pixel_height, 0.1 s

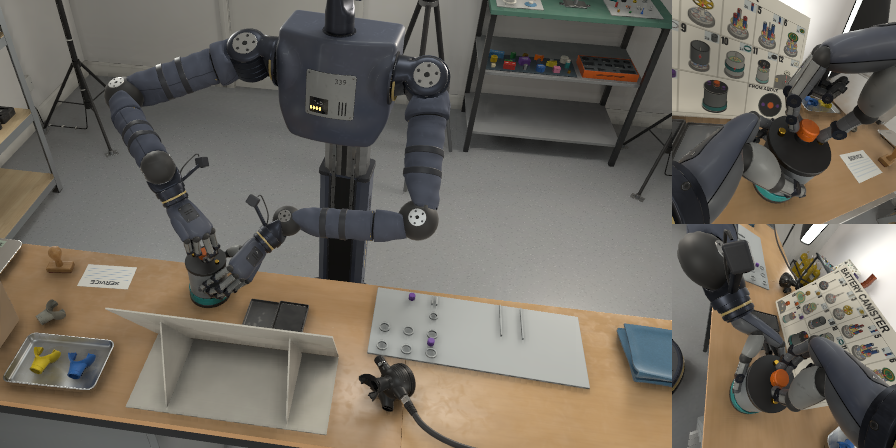R -278 970 995, 0 100 0, 73 0 -69, 23, tips 15 27 124, 24 65 125, 6 64 126, -10 40 66, -22 39 59. L -269 1038 994, -83 54 9, 10 -1 100, 87, tips 15 4 125, 22 -101 126, 5 -95 126, -12 -95 121, -28 -96 107. Base. Camera 1112, 2 66 75, 100 -3 0

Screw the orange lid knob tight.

R203251142500500500483t502519494i499492497m500491496r500500498l500500498 L211272073499500500485t498461499i499517503m499511499r500500500l500500500 B500500500
